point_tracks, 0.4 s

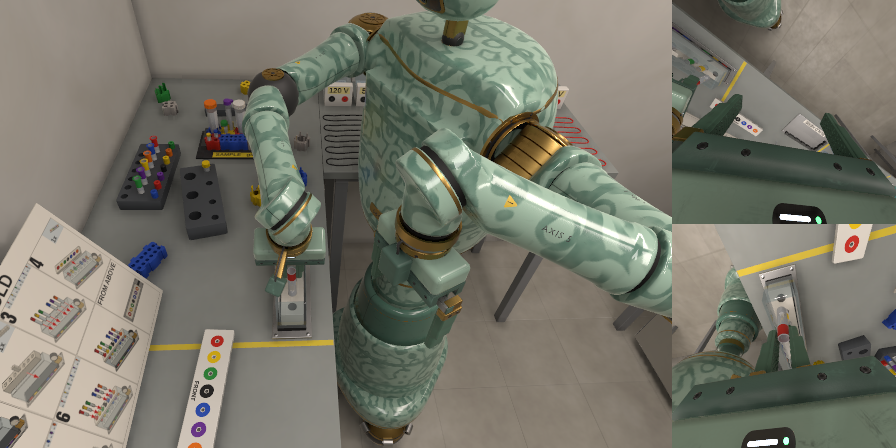R -80 84 798, -6 50 87, -100 1 -8, 15. L 90 100 577, -6 70 71, 50 64 -59, 110. Base. Camera 805, 5 -70 -72
0: (288.7, 238.6, 0.694)
1: (300.4, 269.5, 0.799)
2: (280.6, 269.8, 0.796)
10: (422.4, 237.9, 0.491)
11: (435.8, 340.0, 0.539)
12: (376.6, 265.4, 0.615)
base: (0.000, 0.000, 0.000)

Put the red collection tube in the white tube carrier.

0: (289.0, 254.7, 0.723)
1: (299.1, 282.8, 0.828)
2: (281.8, 283.2, 0.825)
10: (422.1, 237.4, 0.492)
11: (435.4, 339.5, 0.539)
12: (376.3, 265.0, 0.615)
